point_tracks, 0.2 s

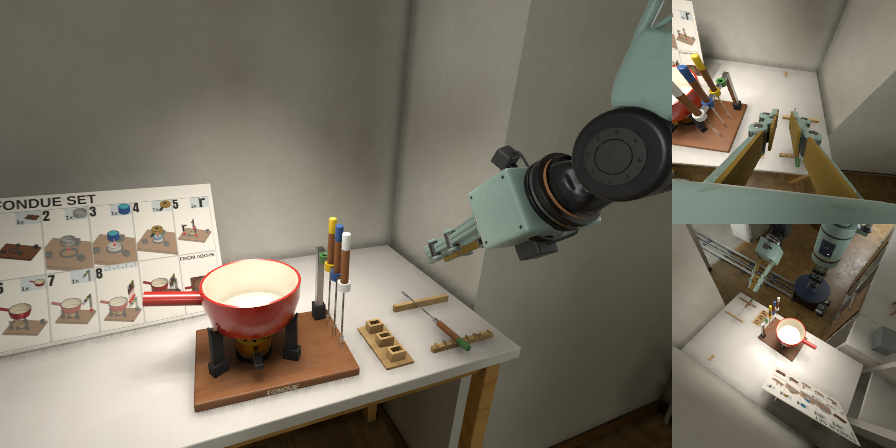R 190 48 642, -29 34 90, 94 -9 33, 23. Camera 1200, 3 -94 -34
0: (487.5, 227.5, 0.534)
1: (432.2, 251.3, 0.635)
2: (452.8, 248.5, 0.649)

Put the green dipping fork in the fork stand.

0: (509.3, 257.8, 0.536)
1: (447.5, 266.1, 0.640)
2: (467.4, 263.0, 0.655)
